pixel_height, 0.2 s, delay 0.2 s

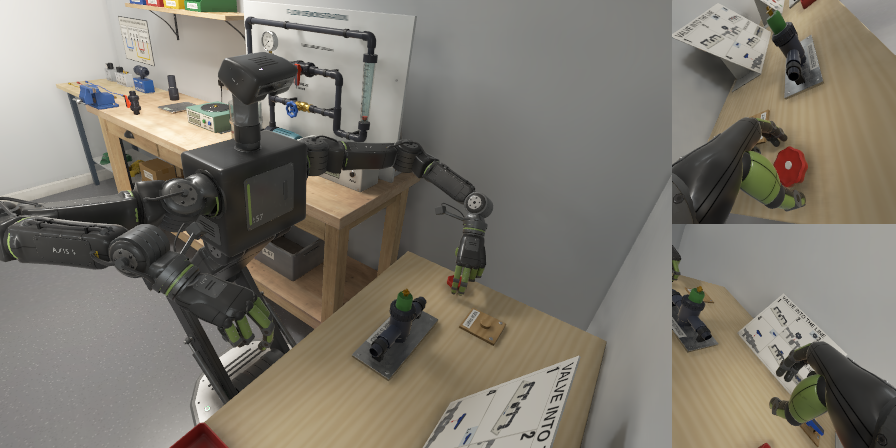R -112 492 442, 33 94 -9, 90 -34 -26, 30, tips 15 24 124, 24 69 125, 7 70 125, -10 40 66, -21 39 60. L 387 686 861, 0 100 -1, 28 1 96, 77, tips 15 -1 125, 24 -92 125, 6 -93 125, -10 -41 66, -22 -40 59. Base. Camera 713, 3 51 86, 100 -5 0

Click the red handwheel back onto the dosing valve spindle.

R251338221500500500499t500500500i500500500r500500500l500500499 L456281023500510500501t500500500i500500500m500500500r500500500l500500500 B500500500
